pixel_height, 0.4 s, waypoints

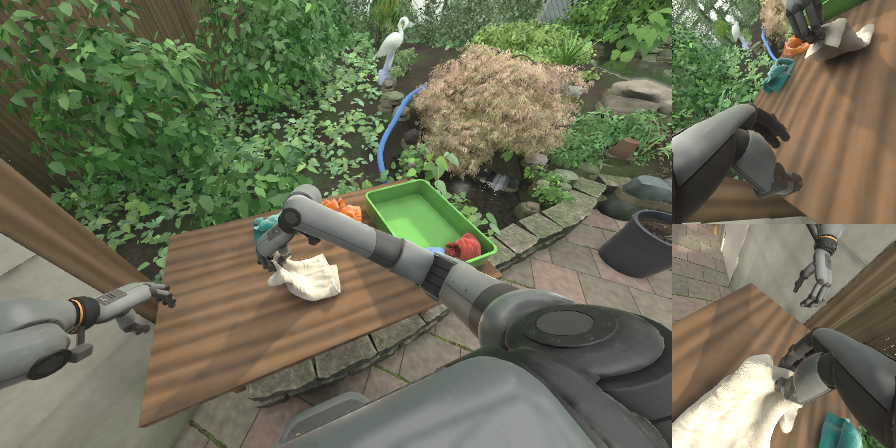R -166 549 351, 0 100 -1, -94 0 -34, 2, tips 17 41 122, 25 59 124, 6 60 125, -13 54 121. L -443 557 211, 0 100 0, -35 0 -93, 50, tips 17 -13 123, 27 -80 125, 6 -80 125, -16 -80 121. Base. Camera 681, 0 73 68, 100 0 0

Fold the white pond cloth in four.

R267272103500503501498t503520490i499486495m500493497r500500500 L155314124501500500501t500500500i500500500m500500499r500500500 B500500500
